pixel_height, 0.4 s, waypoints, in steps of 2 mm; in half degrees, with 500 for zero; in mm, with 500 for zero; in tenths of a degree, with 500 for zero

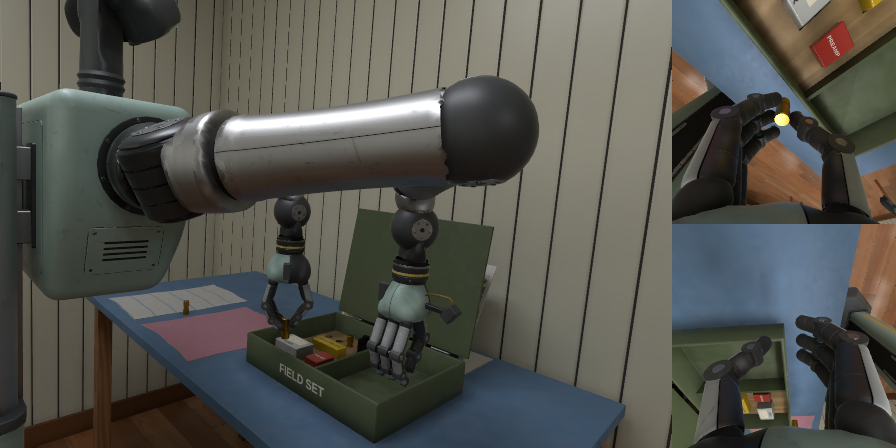R 130 303 684, 0 100 1, -71 1 -70, 28, tips 0 -24 145, 23 22 146, 0 22 146, -23 22 147. L -84 309 891, 1 100 -1, 100 -1 1, 13, tips 0 14 144, 23 -11 146, 0 -16 147, -23 -11 145. Base. Camera 1266, 1 11 99, 100 -7 0

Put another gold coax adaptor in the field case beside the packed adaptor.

R401366481500500500501t500500500i500500500m500500500r500500500 L311307478501497500487t500496499i500501500m500507498r500500500 B500500500
